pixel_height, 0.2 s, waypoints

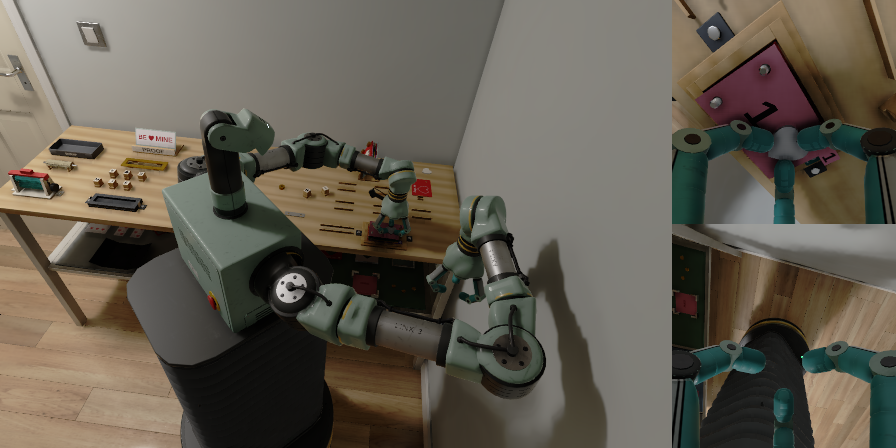R 311 760 585, 0 100 1, -39 1 -92, 36, tips 0 -26 133, 23 13 133, -23 13 133. L 231 959 978, 1 100 0, 15 -1 99, 24, tips 0 21 133, 16 -9 133, -17 -10 133. Base. Camera 990, 3 69 72, 100 -5 0

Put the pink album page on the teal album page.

R452289230500500500501t500499500i499501500m501501500 L389231025500500501486t500489493i486512488m516509488 B500500500
